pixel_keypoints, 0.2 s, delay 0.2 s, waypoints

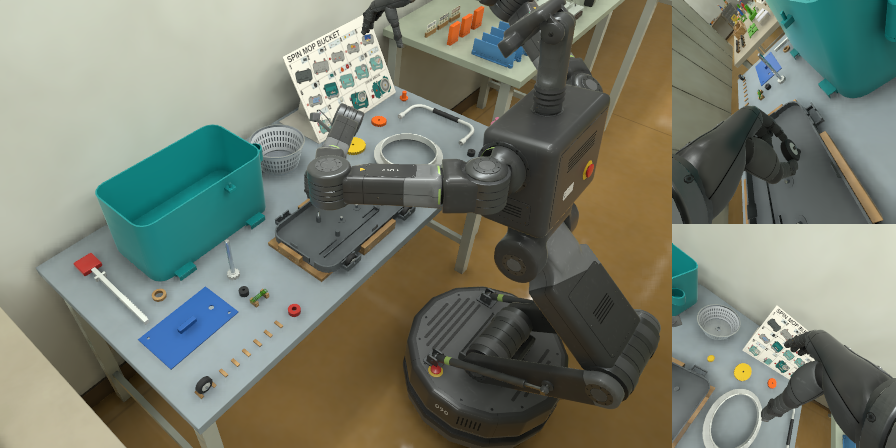R 124 -506 1522, 0 71 71, -75 -47 47, 96, tips 15 -12 123, 21 106 124, 4 106 125, -13 107 122, -28 104 102. L -49 -85 1561, 0 71 71, 65 -53 54, 21, tips 15 -20 124, 15 -68 125, 7 -45 62, -10 -43 56, -22 -42 50. Base. Camera 1848, 0 -71 -71

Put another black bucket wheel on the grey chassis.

R548154500562229500528209500 L495368544499414539493421545t501487498i502511497m500500500r500500500l501501500 B500500500
